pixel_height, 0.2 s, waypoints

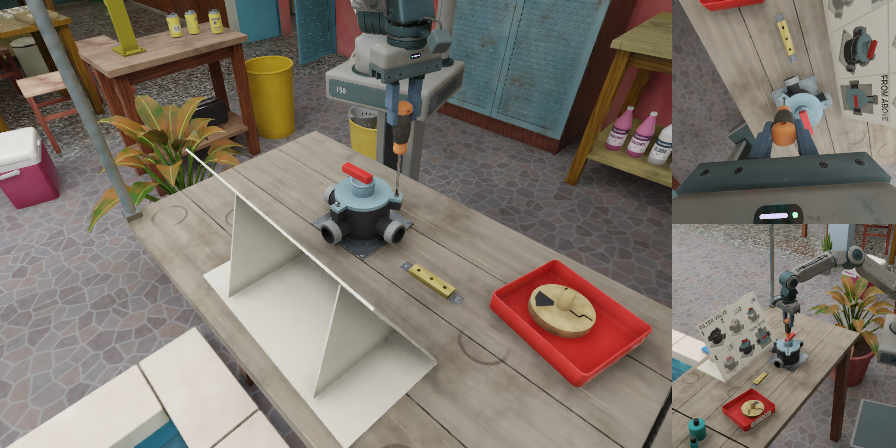R 106 313 663, 1 100 0, -89 1 -45, 30. Camera 581, -2 65 76, 100 3 0

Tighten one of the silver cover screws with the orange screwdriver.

R401116264501564501490
